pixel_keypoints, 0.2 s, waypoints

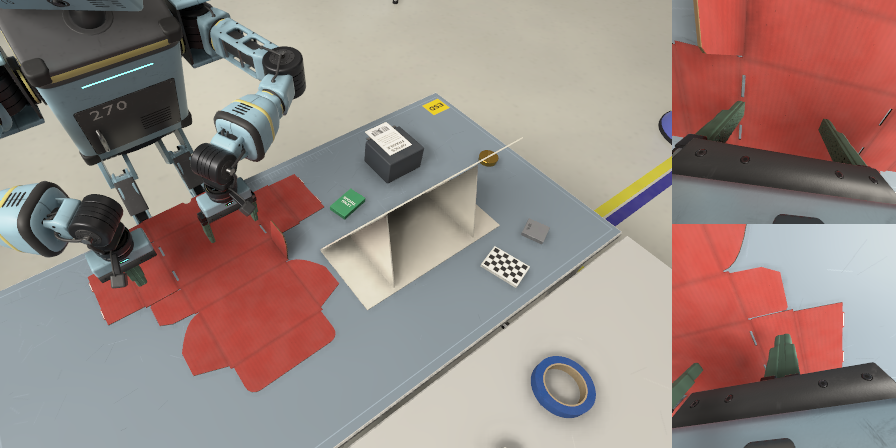R -418 118 923, 0 59 80, -81 47 -35, 0. L -249 5 1047, 0 61 79, -81 46 -36, 104. Base. Camera 879, 0 -61 -80

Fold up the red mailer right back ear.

R275566475305605479293615476 L387464524373528523418493521 B500500500
